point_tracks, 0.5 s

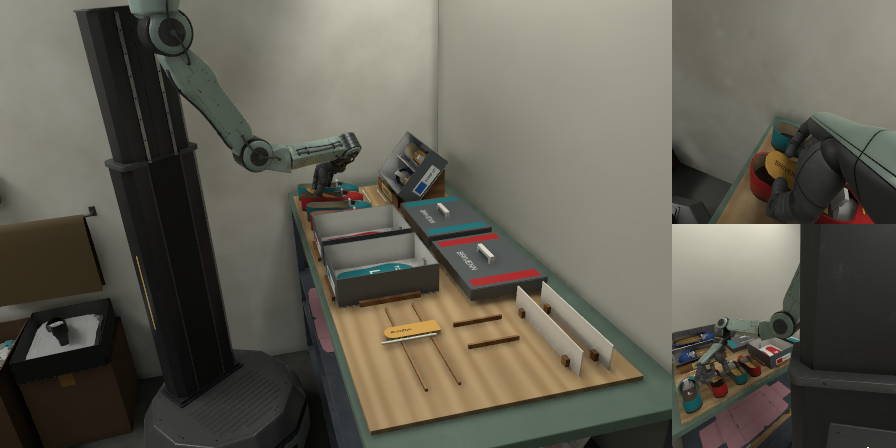R -76 -113 1943, -34 88 33, -17 -40 90, 21, tips 22 28 129, 23 83 131, 8 52 82, -13 50 73. Base. Camera 767, -7 -91 -41
0: (325.5, 162.0, 1.903)
1: (315.1, 194.1, 1.924)
2: (313.6, 190.2, 1.961)
3: (0.022, 0.028, 0.129)
4: (0.023, 0.083, 0.131)
5: (0.008, 0.052, 0.082)
6: (-0.013, 0.050, 0.073)
base: (0.000, 0.000, 0.000)

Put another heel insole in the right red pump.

0: (325.8, 164.3, 1.907)
1: (315.5, 196.1, 1.930)
2: (314.2, 192.5, 1.963)
3: (0.022, 0.030, 0.129)
4: (0.023, 0.080, 0.130)
5: (0.008, 0.052, 0.083)
